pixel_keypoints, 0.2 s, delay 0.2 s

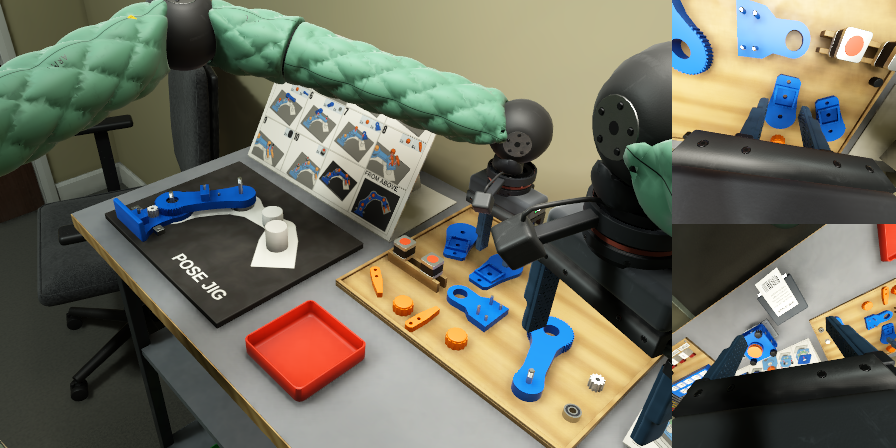R 194 110 477, -1 82 58, -42 -53 74, 110. L 252 41 977, -1 81 58, -62 -46 64, 43. Base. Camera 663, 1 -81 -58

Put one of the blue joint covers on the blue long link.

R792525500 L669458514641538513672567514 B500500500
